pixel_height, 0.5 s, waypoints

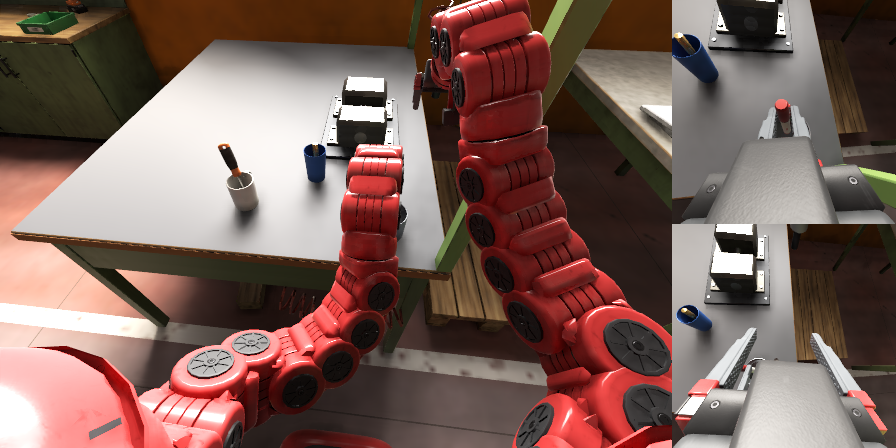R 216 305 583, 20 75 63, 97 -7 -23, 80. L 121 477 550, 21 71 67, 98 -18 -11, 19. Camera 663, 0 77 64, 100 0 0

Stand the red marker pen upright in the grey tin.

R437104358 L378193126500499500482
